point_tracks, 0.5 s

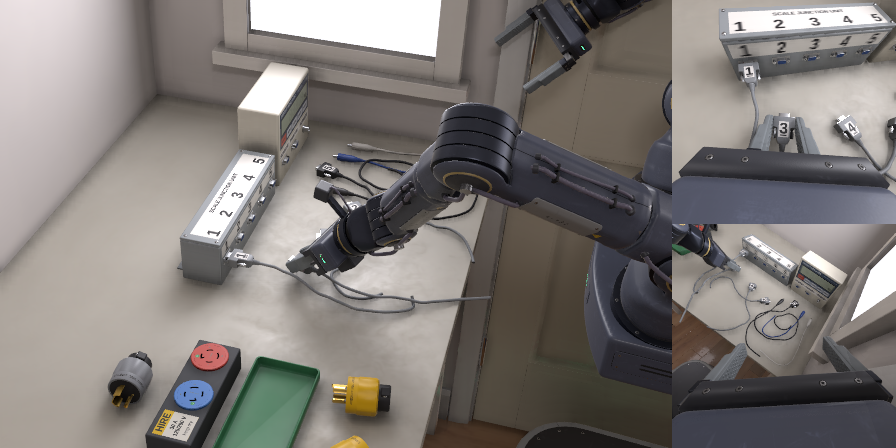R 320 -287 1726, -77 55 32, -34 -78 53, 110. L -58 58 1615, -63 30 71, 53 -50 68, 31. Camera 1058, 3 -80 -60
0: (573.2, 19.7, 1.687)
1: (531.7, 87.2, 1.692)
2: (500.0, 36.3, 1.760)
10: (346.5, 237.1, 1.529)
11: (308.6, 250.1, 1.632)
12: (291.6, 266.2, 1.597)

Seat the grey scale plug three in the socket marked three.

0: (573.1, 19.7, 1.688)
1: (531.7, 87.1, 1.692)
2: (499.9, 36.2, 1.761)
10: (329.2, 189.3, 1.606)
11: (282.7, 213.8, 1.687)
12: (276.0, 225.9, 1.659)
